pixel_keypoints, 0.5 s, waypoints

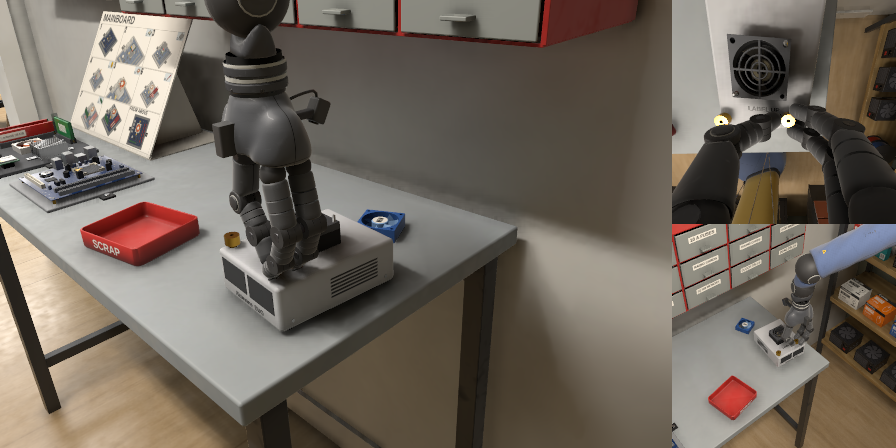R -67 30 630, 5 90 44, 63 32 -71, 8, tips 0 -15 177, 15 16 179, -15 15 178. Base. Camera 1140, -5 -90 -43

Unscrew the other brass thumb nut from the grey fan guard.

R426383499425528510451552486t500491499i500511499m500513500 B500500500
